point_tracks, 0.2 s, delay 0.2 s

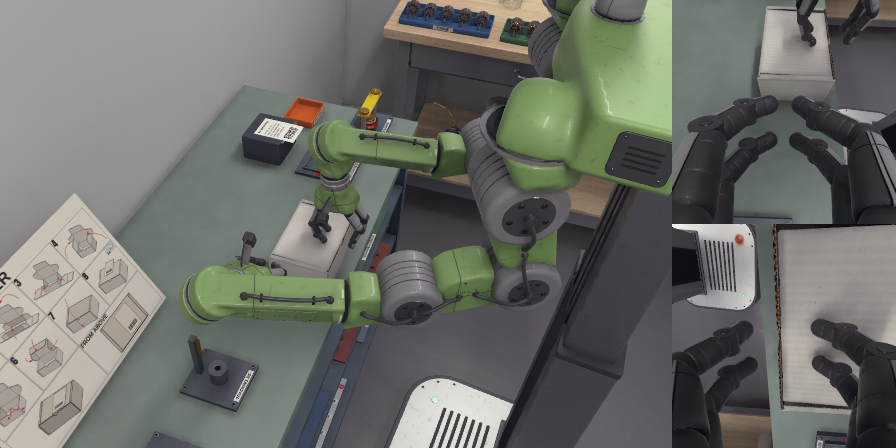R 8 24 1361, 6 73 69, -95 -17 27, 48, tips 18 -33 146, 18 31 147, -18 34 147, -18 -33 146. L -136 96 1179, 22 -5 97, 95 24 -21, 10, tips 19 13 147, 18 -13 146, -18 -13 147, -18 13 147. Base. Camera 1921, 2 -71 -70
0: (335.3, 192.9, 1.278)
1: (353.2, 236.7, 1.352)
2: (324.3, 231.2, 1.370)
3: (0.018, -0.033, 0.146)
4: (0.018, 0.031, 0.147)
5: (-0.018, 0.034, 0.147)
6: (-0.018, -0.033, 0.146)
10: (240.9, 282.0, 1.062)
11: (271.5, 274.8, 1.176)
12: (256.9, 270.9, 1.182)
13: (0.019, 0.013, 0.147)
14: (0.018, -0.013, 0.146)
15: (-0.018, -0.013, 0.147)
16: (-0.018, 0.013, 0.147)
base: (0.000, 0.000, 0.000)

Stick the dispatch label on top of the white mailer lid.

0: (336.9, 179.4, 1.266)
1: (351.2, 224.0, 1.342)
2: (325.5, 218.6, 1.356)
3: (0.018, -0.029, 0.146)
4: (0.018, 0.026, 0.146)
5: (-0.018, 0.028, 0.146)
6: (-0.018, -0.029, 0.146)
10: (240.9, 282.0, 1.062)
11: (271.5, 274.8, 1.176)
12: (256.8, 270.8, 1.182)
13: (0.019, 0.014, 0.147)
14: (0.018, -0.013, 0.147)
15: (-0.018, -0.014, 0.147)
base: (0.000, 0.000, -0.001)
